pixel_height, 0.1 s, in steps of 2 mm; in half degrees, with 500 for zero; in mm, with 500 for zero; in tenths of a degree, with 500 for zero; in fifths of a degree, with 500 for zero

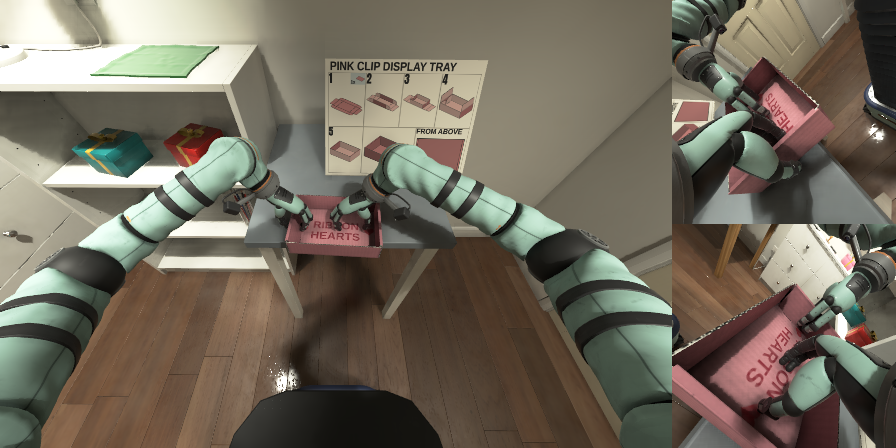R 40 451 338, 7 100 0, -100 7 7, 51, tips 13 7 104, 18 71 105, 3 71 105. L -107 442 334, -10 99 0, -99 -10 2, 24, tips 13 -26 105, 18 -62 106, 4 -62 106. Base. Head 0 39. Camera 1267, 0 79 61, 100 0 0

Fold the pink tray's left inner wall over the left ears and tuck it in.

R351226405499500498501t500500500i500499501m499501502 L292224412500500500496t500495500i500500500m500501500 B500500500
